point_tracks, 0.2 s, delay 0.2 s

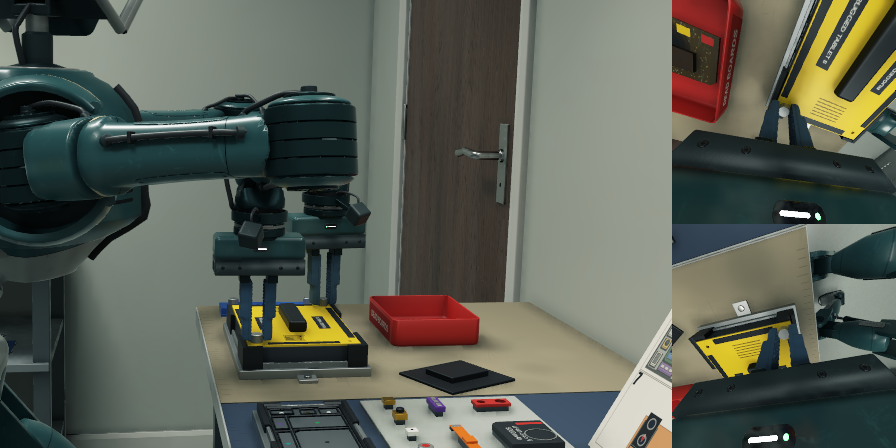R -99 133 1261, -4 99 14, -98 -1 -19, 15. L -19 105 1477, -3 99 15, -94 2 -35, 15. Base. Camera 371, 3 -99 -14
0: (258.2, 234.1, 1.244)
1: (269.5, 328.4, 1.264)
2: (242.1, 328.7, 1.258)
10: (324.3, 213.7, 1.459)
11: (310.9, 295.0, 1.471)
12: (333.0, 293.9, 1.483)
base: (0.000, 0.000, 0.000)

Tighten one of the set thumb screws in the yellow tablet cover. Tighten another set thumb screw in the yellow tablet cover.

0: (257.8, 234.0, 1.244)
1: (263.2, 330.7, 1.251)
2: (248.5, 326.3, 1.271)
10: (324.0, 213.7, 1.460)
11: (314.5, 292.9, 1.486)
12: (330.0, 295.8, 1.470)
